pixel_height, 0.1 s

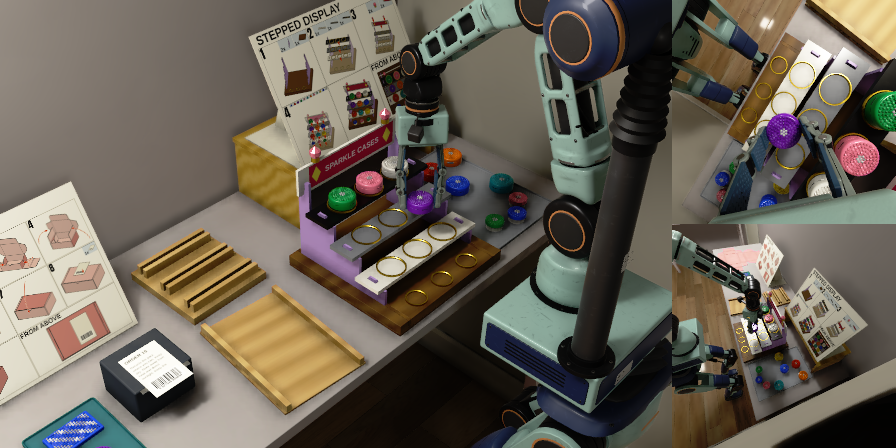R 156 1037 1445, 1 99 -16, -100 1 -5, 53. Base. Camera 1206, -1 61 79, 100 1 0

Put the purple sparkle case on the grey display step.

R402202164499483501496
